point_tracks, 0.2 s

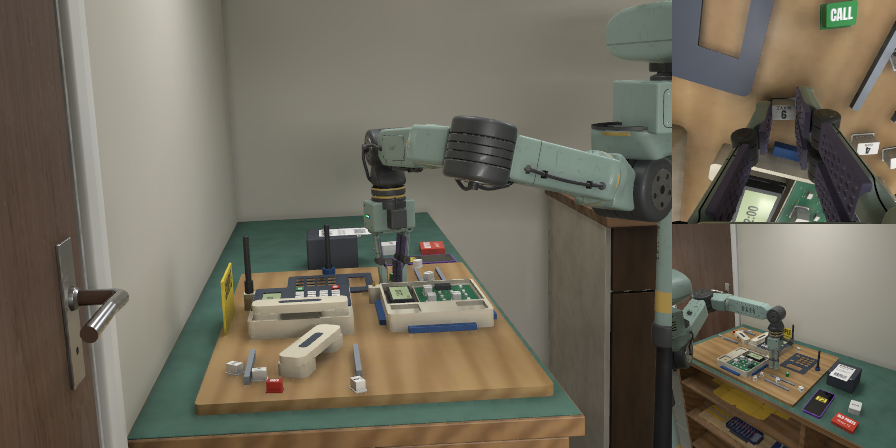R 105 100 1611, 5 98 18, 94 -11 31, 19. Base. Camera 436, -5 -98 -18
0: (388.2, 213.2, 1.589)
1: (381.0, 277.3, 1.605)
2: (400.3, 274.6, 1.617)
base: (0.000, 0.000, 0.000)

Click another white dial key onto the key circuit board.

0: (388.1, 212.1, 1.589)
1: (382.4, 276.1, 1.605)
2: (398.9, 273.8, 1.616)
